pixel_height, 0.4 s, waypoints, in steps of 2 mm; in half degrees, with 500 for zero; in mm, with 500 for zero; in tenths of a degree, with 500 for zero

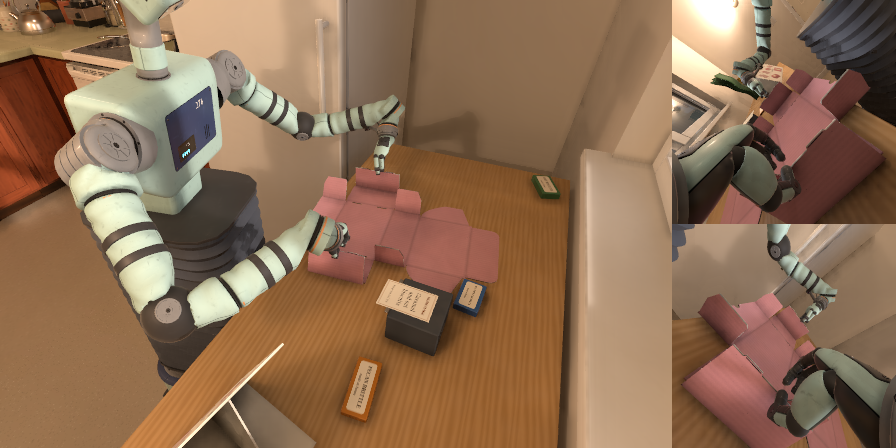R -1 640 678, 14 98 12, 38 -17 91, 3, tips 15 31 87, 14 56 91, 5 36 62. L 127 640 1029, 3 98 -19, 28 17 94, 3, tips 16 -31 87, 14 -56 91, 6 -36 62. Base. Camera 1497, -1 63 77, 100 2 0

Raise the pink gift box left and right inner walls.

R340249425511500495507t500494504i500501500m500500500 L378177424490501503508t501509504i500500500m499500500 B500500500
